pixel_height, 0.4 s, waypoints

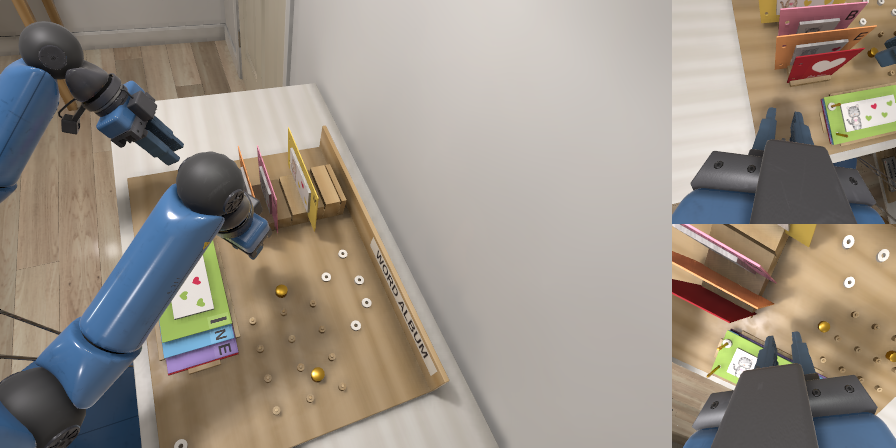R -66 591 347, 12 97 22, 86 1 -52, 24. L -223 568 520, 58 82 0, 0 0 -100, 24. Base. Camera 692, 12 82 56, 99 -14 0

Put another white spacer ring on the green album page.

R300253075503488497500 L170150124 B500500500
